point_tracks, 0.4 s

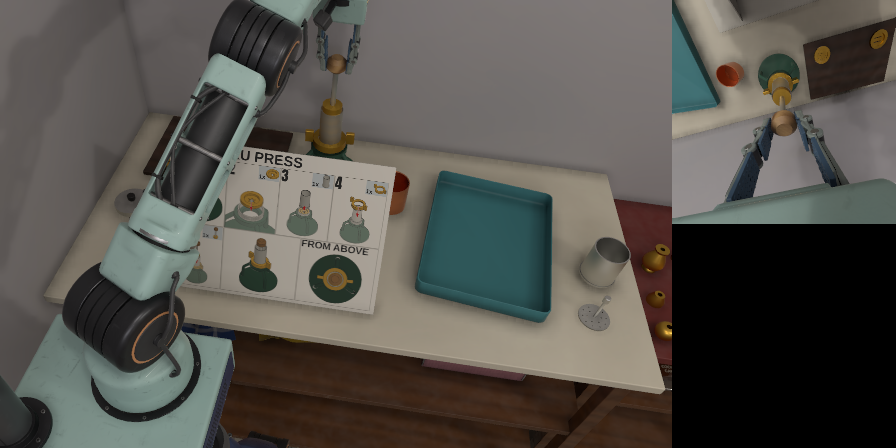R 2 -330 1150, -5 48 87, -99 -15 3, 39. Base. Camera 964, 6 -66 -75
0: (339.2, 11.8, 1.045)
1: (350.4, 61.8, 1.149)
2: (321.7, 57.7, 1.151)
base: (0.000, 0.000, 0.000)

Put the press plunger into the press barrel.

0: (338.9, 16.0, 1.051)
1: (347.5, 65.0, 1.155)
2: (324.2, 61.6, 1.156)
